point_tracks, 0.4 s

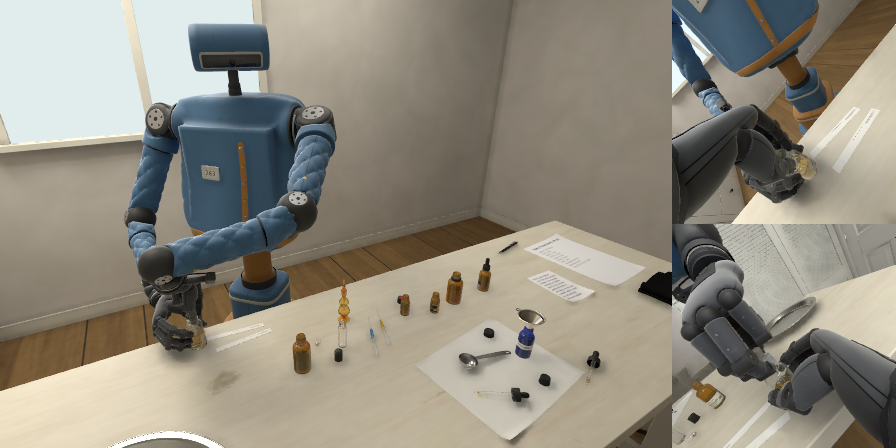R -341 253 894, 91 38 -15, -30 38 -87, 31, tips 18 21 124, 25 68 124, 6 70 124, -14 67 121. L -333 212 877, 1 92 40, 18 39 -90, 13, tips 17 -32 123, 25 -59 123, 6 -64 125, -14 -43 57. Camera 1537, -1 -91 -40
0: (150.2, 307.9, 0.911)
1: (198.9, 322.4, 0.916)
2: (185.2, 335.9, 0.871)
3: (0.018, 0.021, 0.124)
4: (0.025, 0.068, 0.124)
5: (0.006, 0.070, 0.124)
6: (-0.014, 0.067, 0.121)
10: (184.1, 268.9, 0.829)
11: (191.8, 317.7, 0.862)
12: (194.0, 309.2, 0.891)
13: (0.017, -0.032, 0.123)
14: (0.025, -0.059, 0.123)
15: (0.006, -0.064, 0.125)
16: (-0.014, -0.043, 0.057)

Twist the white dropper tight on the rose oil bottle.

0: (150.2, 308.7, 0.912)
1: (197.3, 324.9, 0.911)
2: (187.7, 334.5, 0.879)
3: (0.019, 0.052, 0.114)
4: (0.025, 0.053, 0.120)
5: (0.006, 0.062, 0.122)
6: (-0.014, 0.064, 0.120)
10: (183.2, 269.0, 0.829)
11: (191.2, 316.1, 0.868)
12: (193.3, 310.7, 0.886)
13: (0.013, -0.055, 0.114)
14: (0.024, -0.053, 0.121)
15: (0.006, -0.050, 0.119)
16: (-0.013, -0.042, 0.057)
